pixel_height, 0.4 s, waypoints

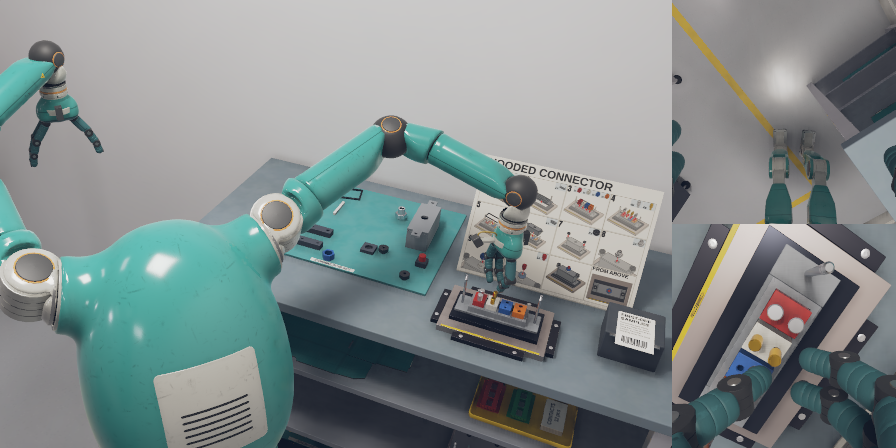R 399 924 1196, -2 100 1, -19 -2 98, 14, tips 0 -17 146, 12 18 147, -12 12 145. L -613 758 1429, 0 100 0, 89 0 46, 126, tips 0 75 145, 12 -74 147, -12 -74 147. Base. Camera 1031, 2 55 84, 100 -4 0

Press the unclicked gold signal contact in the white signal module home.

R493279102498500499504t500499500i500500501m500504501 L065152273 B500500500
